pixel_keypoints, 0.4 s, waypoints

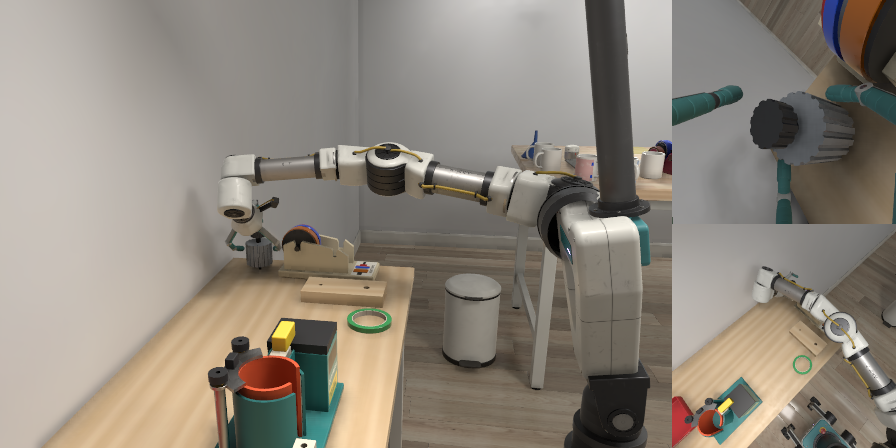R -213 41 1574, 7 34 94, -2 94 -34, 92, tips 0 -52 200, 45 26 199, -46 26 200. Base. Camera 596, -2 -95 -30

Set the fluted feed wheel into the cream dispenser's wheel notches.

R414503504424500502421549505t500506500i494496500m506496500 B500500500
